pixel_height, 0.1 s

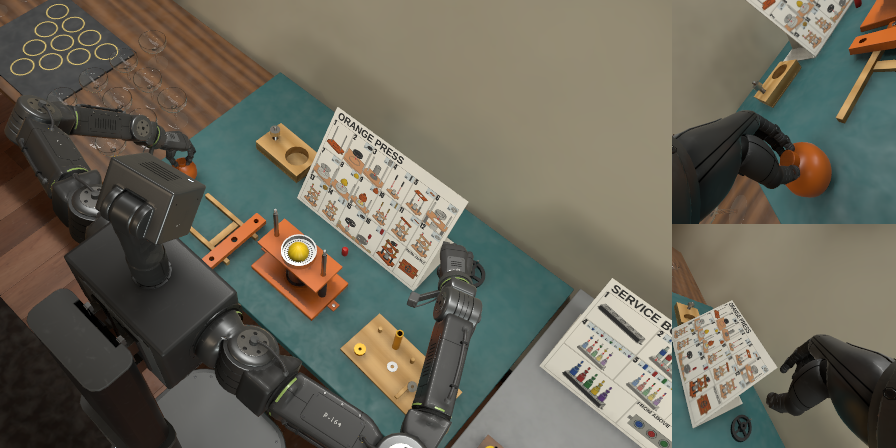R 280 1246 673, 6 91 41, 13 -42 90, 19, tips 12 18 104, 13 61 105, 5 36 62, -8 33 56, -18 33 50. L -350 1550 1132, 0 100 0, -91 0 -42, 17, tips 12 -22 105, 20 -50 106, 5 -52 105, -8 -34 48, -18 -34 43. Base. Camera 1622, 4 85 52, 100 -5 0

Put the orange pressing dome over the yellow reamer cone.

R443261376500500500500t500500500i500500500m500500500r500500499l500500500 L194151115499507500485t501485496i499507498m500507497r499499499l500499499 B500500500
